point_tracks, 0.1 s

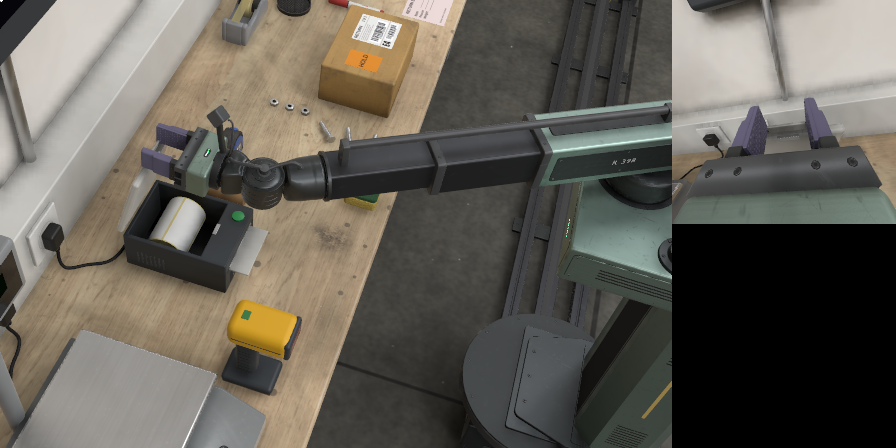R -290 -125 1415, -94 -33 5, 29 -73 61, 48. Camera 2213, 10 -62 -78
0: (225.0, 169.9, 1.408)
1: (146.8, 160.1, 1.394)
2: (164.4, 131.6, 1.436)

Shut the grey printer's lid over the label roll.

0: (244.0, 177.0, 1.408)
1: (168.0, 167.0, 1.404)
2: (181.0, 145.0, 1.436)
